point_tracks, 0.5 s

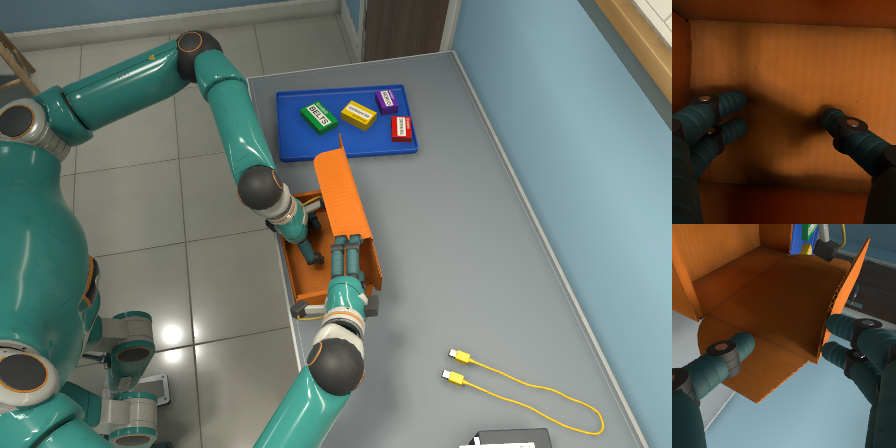R 32 62 939, 14 -51 85, -22 -85 -48, 52, tips 0 -31 145, 12 39 147, -12 37 146. L -42 35 1142, 35 40 85, 24 84 -49, 56, tips 0 37 146, 12 -36 147, -12 -36 146. Base. Camera 991, 1 -56 -83
0: (345.6, 308.7, 0.837)
1: (359.0, 279.3, 0.956)
2: (350.0, 243.0, 0.922)
3: (0.000, -0.031, 0.145)
4: (0.012, 0.039, 0.147)
5: (-0.012, 0.037, 0.146)
10: (288.1, 216.0, 1.041)
11: (317.8, 257.6, 1.124)
12: (309.4, 224.8, 1.161)
13: (0.000, 0.037, 0.146)
14: (0.012, -0.036, 0.147)
15: (-0.012, -0.036, 0.146)
base: (0.000, 0.000, 0.000)

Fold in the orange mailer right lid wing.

0: (355.3, 327.8, 0.820)
1: (355.3, 300.9, 0.944)
2: (363.1, 261.6, 0.909)
3: (0.000, -0.037, 0.145)
4: (0.012, 0.036, 0.147)
5: (-0.012, 0.036, 0.146)
10: (288.4, 219.2, 1.051)
11: (317.1, 259.6, 1.135)
12: (309.1, 228.4, 1.171)
13: (0.000, 0.036, 0.146)
15: (-0.012, -0.031, 0.147)
